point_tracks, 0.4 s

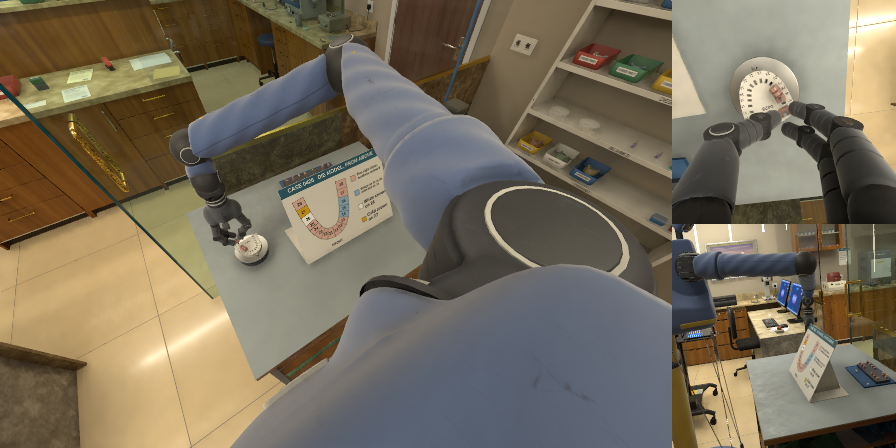R -354 44 899, 0 63 78, -93 29 -24, 3, tips 0 -15 176, 15 15 179, -15 7 177. Base. Head -45 52. Camera 1727, 0 -61 -79
0: (222.9, 213.1, 0.806)
1: (237.8, 234.5, 0.902)
2: (231.1, 236.5, 0.896)
3: (0.000, -0.015, 0.176)
4: (0.015, 0.015, 0.179)
5: (-0.015, 0.007, 0.177)
base: (0.000, 0.000, 0.000)
head: (-0.787, 0.906)

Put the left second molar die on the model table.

0: (223.4, 213.7, 0.820)
1: (238.6, 236.3, 0.911)
2: (232.8, 237.8, 0.908)
3: (0.000, -0.009, 0.174)
4: (0.015, 0.007, 0.176)
